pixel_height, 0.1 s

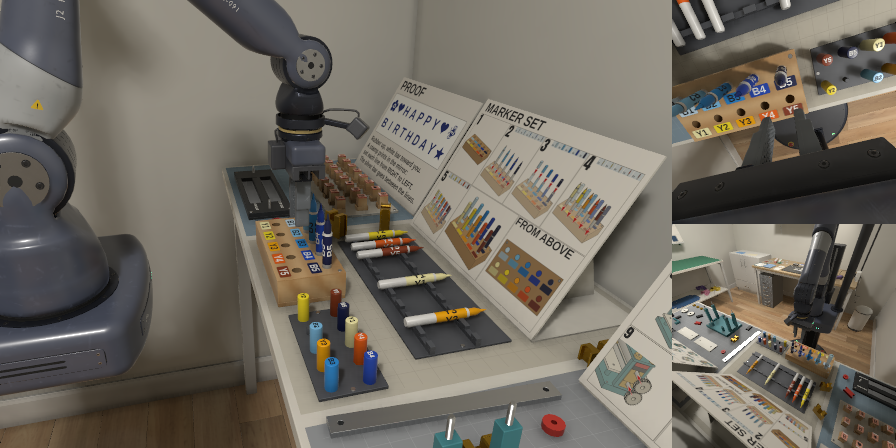R -51 300 714, -2 100 0, 29 0 -96, 26. Base. Camera 441, 1 41 91, 100 -2 0

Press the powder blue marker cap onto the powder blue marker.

R304239120499500500500 B500500500
